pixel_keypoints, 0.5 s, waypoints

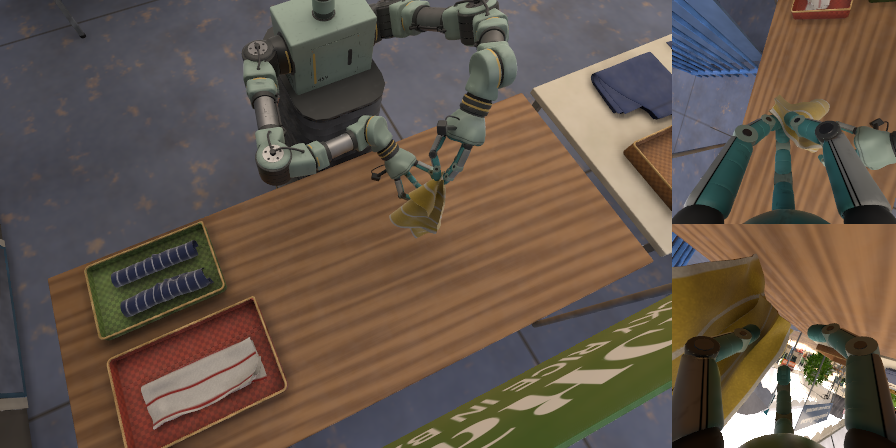R 256 -97 1137, 67 67 32, 60 -74 30, 62, tips 0 -39 147, 34 19 147, -34 19 146. L 243 -109 877, -27 83 50, -91 -39 15, 0, tips 0 9 148, 4 -6 149, -6 -5 148. Base. Camera 1203, 1 -37 -93

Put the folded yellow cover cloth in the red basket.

R566403505578463503595441497t500501500i500500500m500500500 L628352500596422502614433498t500478487i474518479m524516481
